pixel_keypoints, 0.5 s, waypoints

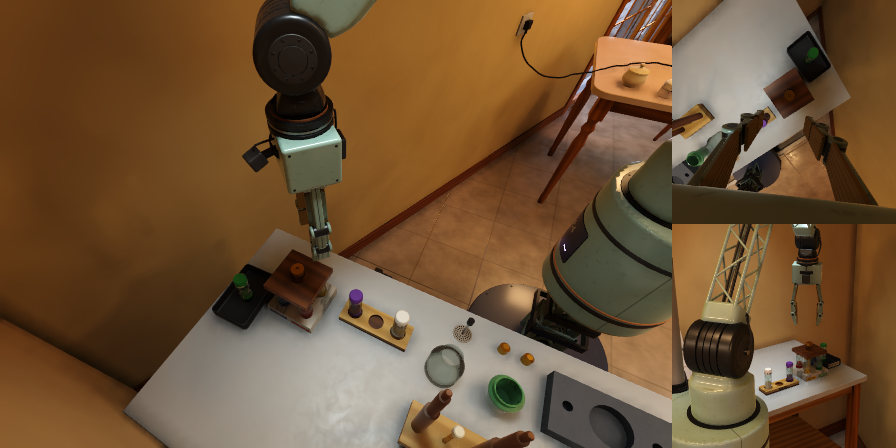R -43 14 634, 2 65 76, -32 -72 62, 80. Camera 771, -2 -64 -76

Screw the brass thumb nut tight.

done
